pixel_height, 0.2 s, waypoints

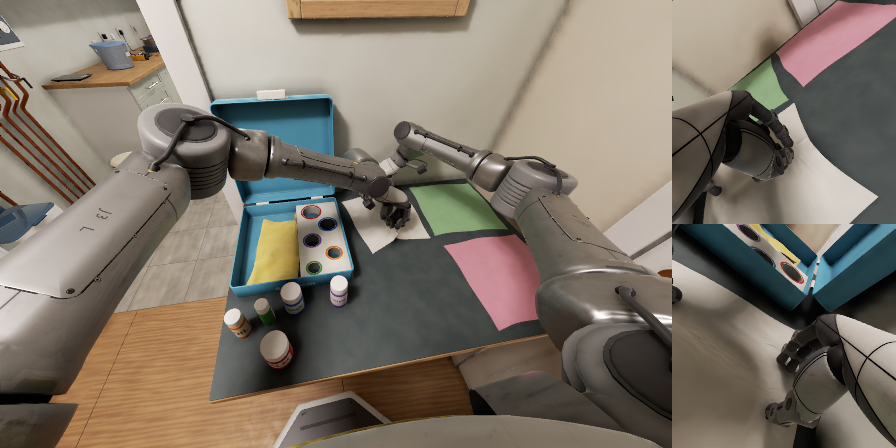R 142 525 642, -2 100 4, -99 -1 -13, 51, tips 13 14 134, 25 84 136, 7 81 136, -11 78 132. L 168 495 474, 2 100 0, -99 2 -17, 0, tips 20 -54 129, 24 -69 133, 6 -47 133, -11 -57 131. Base. Head -12 46. Camera 541, 0 72 69, 100 0 0

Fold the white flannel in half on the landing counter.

R374198012500500500483t501503500i500495500m500494500r500494500 L390224046t499493497i499503500m500502499r500500500 B500500500
